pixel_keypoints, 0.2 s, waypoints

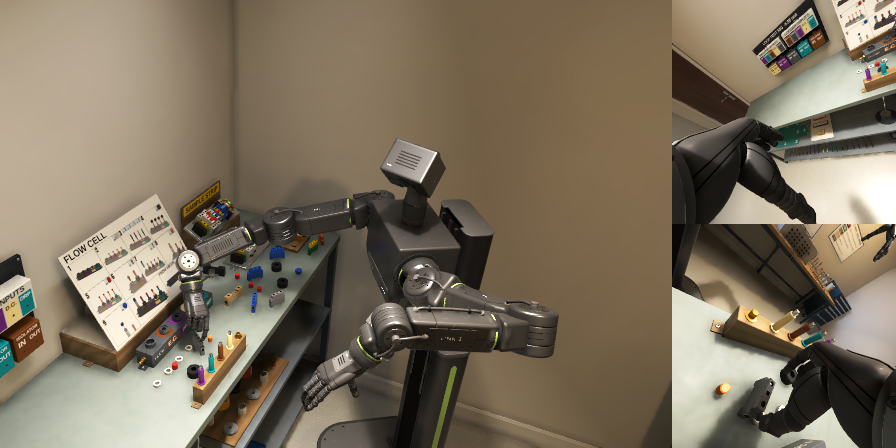R -402 309 1651, -21 89 40, 56 45 -70, 40, tips 12 4 104, 13 75 105, 6 37 62, -8 34 55, -18 33 50. L -10 338 1111, -8 86 50, 97 -4 22, 81, tips 13 10 103, 18 -89 104, 3 -90 105, -11 -90 102, -24 -88 86. Base. Camera 1193, 8 -87 -49

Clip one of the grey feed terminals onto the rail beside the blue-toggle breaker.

R368615507359656508370676505t500500500i500500500m500500499r500500500l500500499 L499686500
